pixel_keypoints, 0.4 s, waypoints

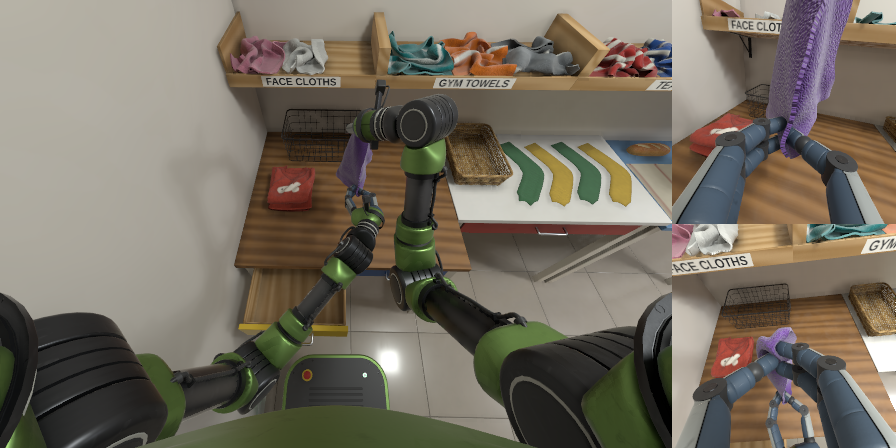R 82 -232 634, 2 -28 96, 100 2 -1, 0, tips 0 -15 142, 12 0 146, -12 -3 144. L 62 -100 781, -22 -73 65, 97 -19 12, 0, tips 0 7 145, 12 -6 147, -12 -6 147. Base. Head 0 57. Camera 1639, 0 -54 -84

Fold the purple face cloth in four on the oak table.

R539352498529359499537360499t500522489i500478487m500483489 L530492499523449501514451499t500470479i500525486m500525486 B501500500 E500500
